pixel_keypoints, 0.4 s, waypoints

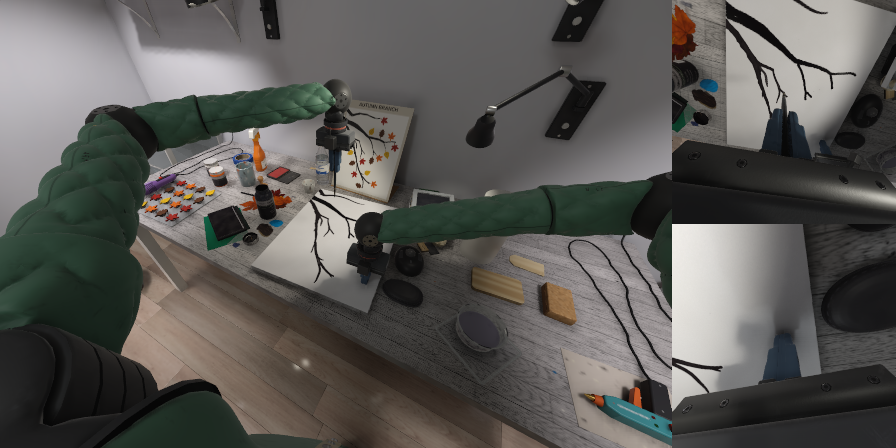R 89 170 721, 0 75 66, 91 27 -31, 0. L -3 -186 777, -1 77 64, 91 28 -32, 7. Base. Head 21 41. Camera 1392, 0 -75 -66

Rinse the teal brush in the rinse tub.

R530543503523579505532585501 L469376501474431503470430500 B500500499
